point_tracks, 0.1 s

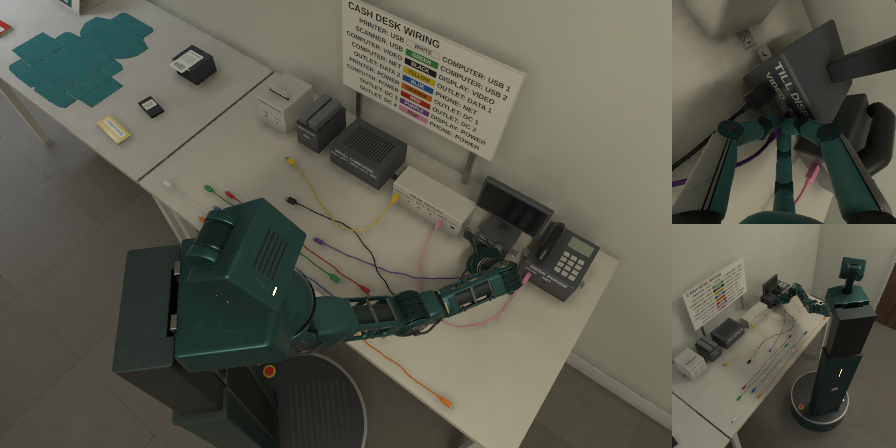R 460 93 1388, 48 -14 87, 88 3 -48, 5, tips 0 -14 152, 4 3 149, -11 7 152. Base. Camera 1292, -3 -53 -85
0: (484.4, 263.9, 1.285)
1: (488.7, 254.8, 1.394)
2: (497.4, 255.3, 1.383)
3: (0.000, -0.014, 0.152)
4: (0.004, 0.003, 0.149)
5: (-0.011, 0.007, 0.152)
base: (0.000, 0.000, 0.000)

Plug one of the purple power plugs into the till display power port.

0: (484.5, 263.8, 1.285)
1: (488.5, 254.7, 1.395)
2: (497.7, 255.3, 1.382)
4: (0.005, 0.004, 0.149)
5: (-0.012, 0.006, 0.152)
